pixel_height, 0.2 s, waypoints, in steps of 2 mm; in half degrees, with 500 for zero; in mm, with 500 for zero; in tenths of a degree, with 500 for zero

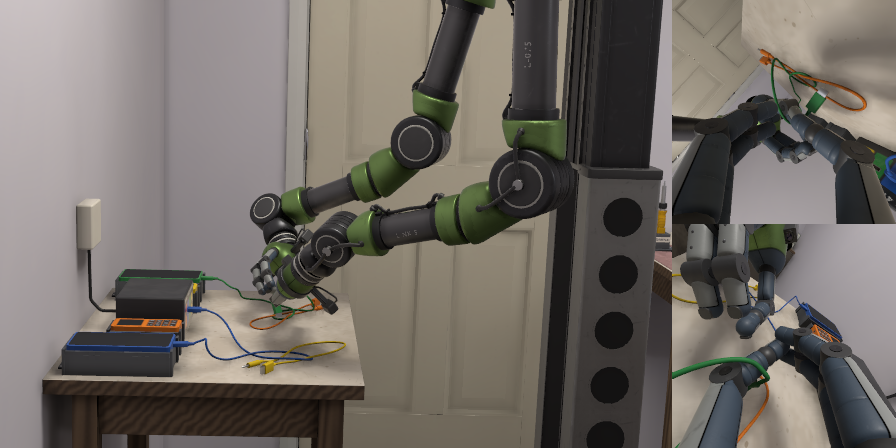R -111 447 1858, -21 20 -96, -73 -69 2, 0, tips 0 -3 144, 12 0 146, -12 0 146. L -62 445 1844, -11 38 92, -74 59 -33, 14, tips 0 16 145, 12 -15 146, -12 -15 147. Base. Camera 1347, 1 17 98, 100 -3 0

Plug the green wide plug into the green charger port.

R267285450t500517490i500486492m500485492 L298287450504476497501t500500500i500500500m500500500 B500499500
